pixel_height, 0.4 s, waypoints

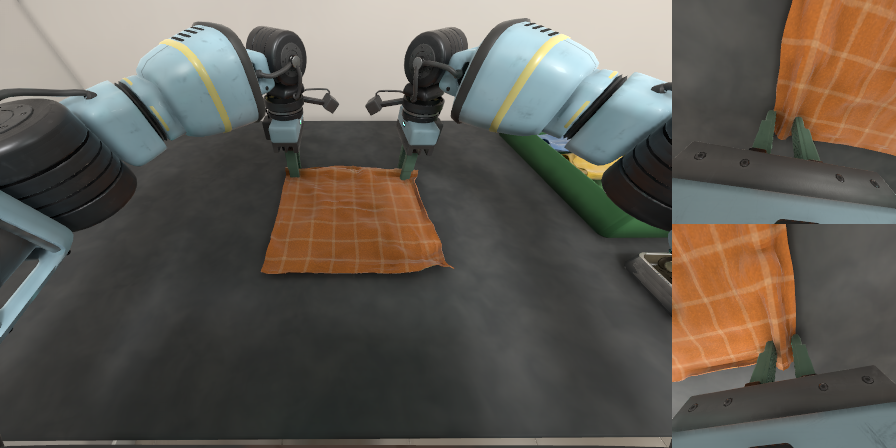R 152 298 420, -1 100 0, 0 0 100, 22. L -92 298 429, 0 100 0, 0 0 -100, 23. Base. Head 0 49. Camera 312, 0 75 66, 100 0 0

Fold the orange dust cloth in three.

R403173011499500500491 L294170011500500499489 B500500500 E500499
